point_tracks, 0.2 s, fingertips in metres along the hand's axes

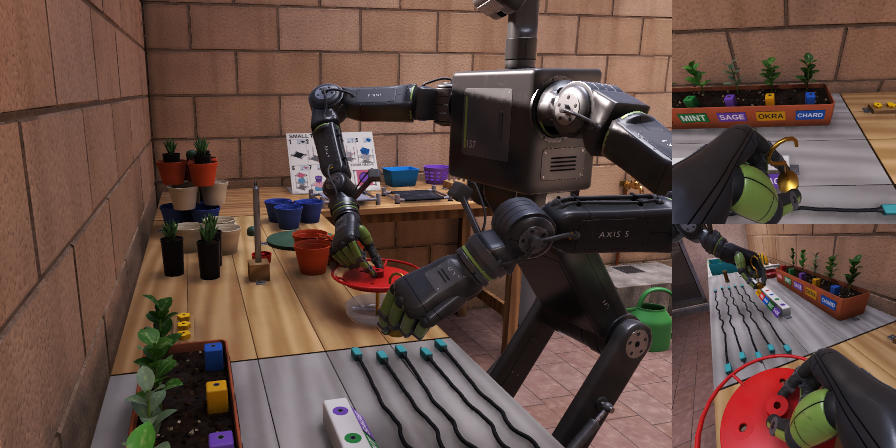R 80 94 1192, 56 82 -12, -47 20 -86, 11, tips 16 27 124, 15 62 125, 7 45 63, -10 43 56, -22 42 51. L 87 143 813, -29 70 66, 86 -12 50, 10, tips 16 -29 124, 15 -63 125, 7 -45 63, -10 -43 56, -22 -42 51. Base. Camera 469, 0 -97 -23
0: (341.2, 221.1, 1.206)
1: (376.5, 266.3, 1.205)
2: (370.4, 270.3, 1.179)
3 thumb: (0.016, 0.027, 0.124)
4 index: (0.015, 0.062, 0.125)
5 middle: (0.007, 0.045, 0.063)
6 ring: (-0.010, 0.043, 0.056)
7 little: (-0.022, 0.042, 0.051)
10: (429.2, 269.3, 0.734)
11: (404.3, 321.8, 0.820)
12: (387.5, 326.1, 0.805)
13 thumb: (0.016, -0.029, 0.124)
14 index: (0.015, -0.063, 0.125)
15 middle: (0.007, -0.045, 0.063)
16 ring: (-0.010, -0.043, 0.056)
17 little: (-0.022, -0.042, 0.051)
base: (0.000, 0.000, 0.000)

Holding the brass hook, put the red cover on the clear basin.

0: (341.6, 229.0, 1.210)
1: (375.8, 274.8, 1.204)
2: (371.8, 277.5, 1.187)
3 thumb: (0.017, 0.049, 0.118)
4 index: (0.019, 0.042, 0.119)
10: (429.0, 268.9, 0.734)
11: (401.4, 322.1, 0.818)
12: (390.0, 325.0, 0.808)
13 thumb: (0.017, -0.047, 0.118)
14 index: (0.018, -0.044, 0.118)
15 middle: (0.006, -0.045, 0.063)
16 ring: (-0.011, -0.043, 0.056)
17 little: (-0.021, -0.041, 0.051)
